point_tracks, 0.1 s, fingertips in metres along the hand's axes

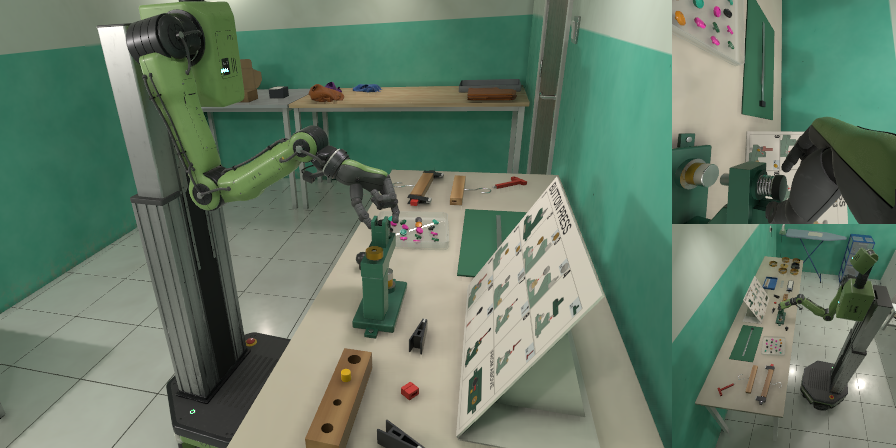R 96 -8 973, 30 90 -32, 93 -20 31, 24, tips 15 19 124, 15 74 125, 6 44 74, -10 41 66. Base. Camera 574, -6 -91 -41
0: (362.9, 168.9, 1.012)
1: (371.6, 221.1, 0.967)
2: (391.1, 216.9, 0.980)
3 thumb: (0.015, 0.019, 0.124)
4 index: (0.015, 0.074, 0.125)
5 middle: (0.006, 0.044, 0.074)
6 ring: (-0.010, 0.041, 0.066)
base: (0.000, 0.000, 0.000)

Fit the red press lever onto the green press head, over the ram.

0: (360.3, 159.4, 1.013)
1: (369.5, 211.1, 0.967)
2: (388.9, 206.9, 0.981)
3 thumb: (0.014, 0.019, 0.124)
5 middle: (0.006, 0.044, 0.075)
6 ring: (-0.010, 0.041, 0.065)
